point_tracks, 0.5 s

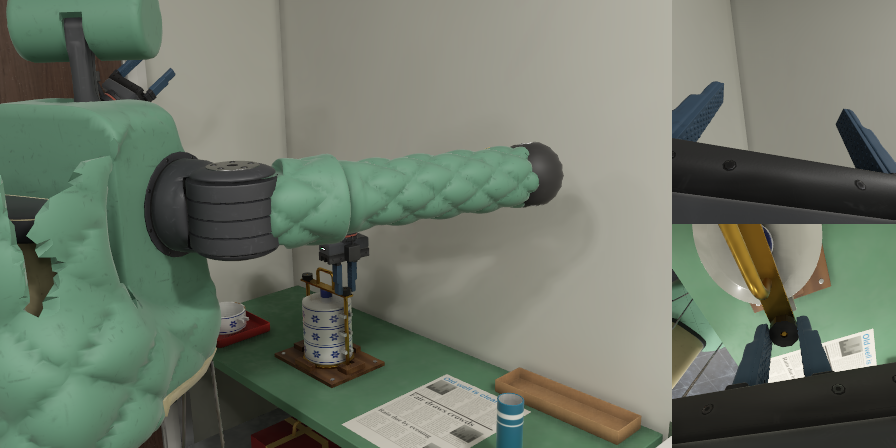R 22 149 1722, 3 96 27, 84 -17 52, 26. L -439 -382 1767, 63 -73 29, 74 44 -50, 110. Camera 819, -3 -96 -27
0: (342.8, 237.6, 1.690)
1: (336.0, 288.5, 1.710)
2: (352.2, 284.4, 1.734)
10: (117.7, 98.5, 1.733)
11: (170.0, 74.2, 1.735)
12: (136.6, 56.0, 1.800)

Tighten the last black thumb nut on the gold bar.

0: (342.7, 237.4, 1.688)
1: (340.6, 285.7, 1.725)
2: (348.1, 286.8, 1.716)
10: (117.7, 98.4, 1.732)
11: (170.0, 74.0, 1.734)
12: (136.6, 55.8, 1.799)
